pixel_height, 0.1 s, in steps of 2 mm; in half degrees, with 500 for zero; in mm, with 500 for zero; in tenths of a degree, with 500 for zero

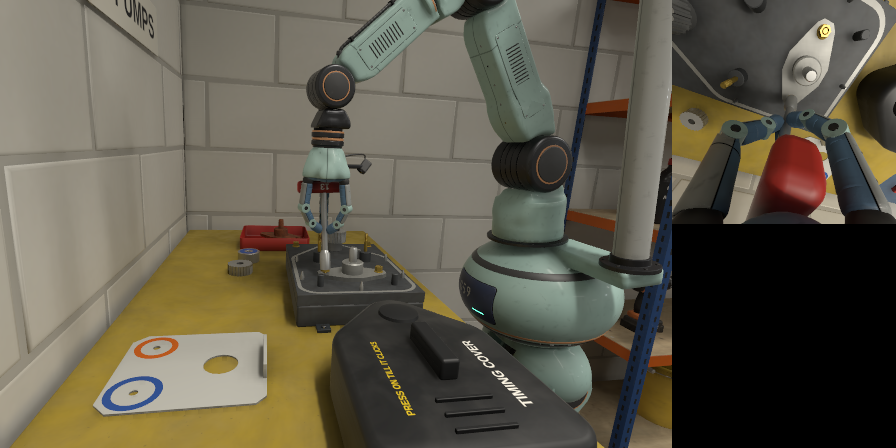R -16 154 706, 0 100 1, 5 1 -100, 5, tips 0 -9 145, 12 5 145, -9 3 144. Base. Camera 1161, 1 21 98, 100 -5 0

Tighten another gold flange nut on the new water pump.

R325226503499556500499t501510494i474491482m523500488 B500500500
